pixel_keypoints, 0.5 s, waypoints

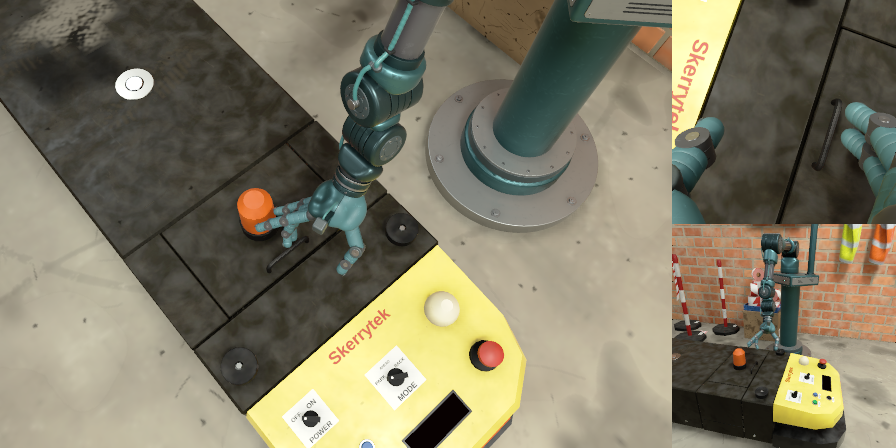R -33 47 956, -37 74 56, -86 -49 8, 88, tips 0 -54 144, 35 102 129, 12 52 147, -12 52 147, -35 101 131. Camera 1350, 3 -39 -92

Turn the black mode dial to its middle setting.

R550577488567656502506659466t500500500i500501499m500501500r500500500l500503497
